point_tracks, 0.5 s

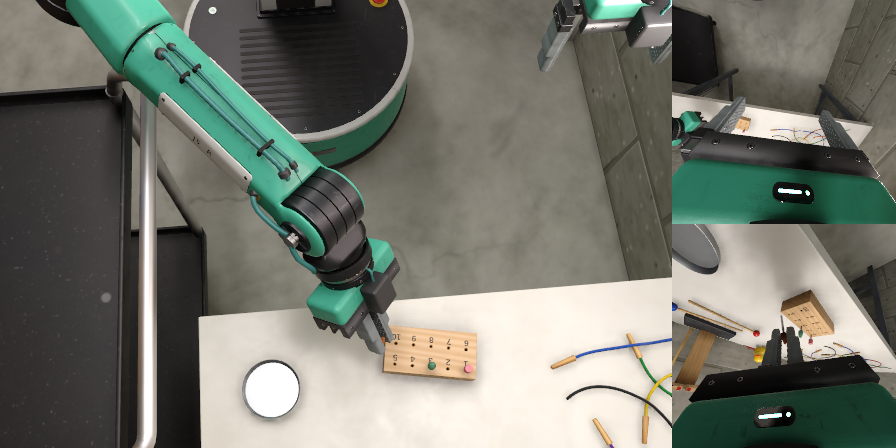R 53 140 825, 33 73 60, 55 -66 50, 9. L 280 -179 706, -1 32 95, 100 -8 3, 110. Camera 912, 1 -33 -95
0: (346.5, 269.7, 0.754)
1: (371.9, 346.1, 0.818)
2: (384.1, 328.5, 0.832)
10: (654.4, -24.4, 0.592)
11: (663.0, 48.1, 0.708)
12: (541.1, 56.9, 0.704)

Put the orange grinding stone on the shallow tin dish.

0: (331.5, 276.5, 0.754)
1: (355.3, 353.3, 0.818)
2: (359.9, 335.8, 0.838)
10: (654.0, -24.7, 0.592)
11: (662.9, 48.0, 0.708)
12: (541.0, 56.9, 0.704)
